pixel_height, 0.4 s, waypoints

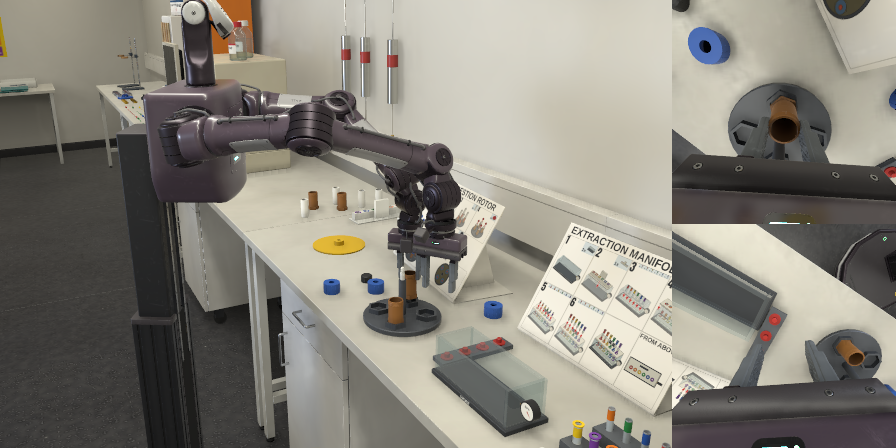R 217 613 1376, 0 100 0, -86 0 51, 52. L 182 705 1653, 0 100 0, 94 0 -35, 36. Base. Camera 810, -1 32 95, 100 2 0

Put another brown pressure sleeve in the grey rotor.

R438283197499501500500 L408273103500500500464 B500500500
